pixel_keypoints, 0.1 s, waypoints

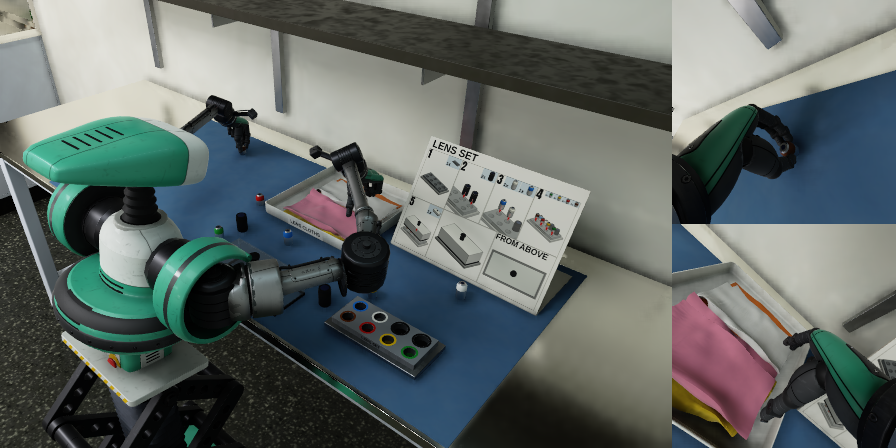R 66 -60 1561, -1 80 60, 52 -51 69, 96, tips 15 -13 123, 24 106 124, 7 106 125, -10 40 66, -21 39 60. L -321 -266 1984, 1 81 59, -23 57 -79, 17, tips 15 -29 124, 23 -61 125, 7 -62 125, -10 -40 59, -21 -40 53. Base. Camera 906, 0 -83 -55

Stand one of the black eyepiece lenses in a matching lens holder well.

R525408500t500500500i500500500m499499500r500500500l500500500 L401327494404378497407373491t500491498i499503499m500504499r499497498l500499498 B501500500
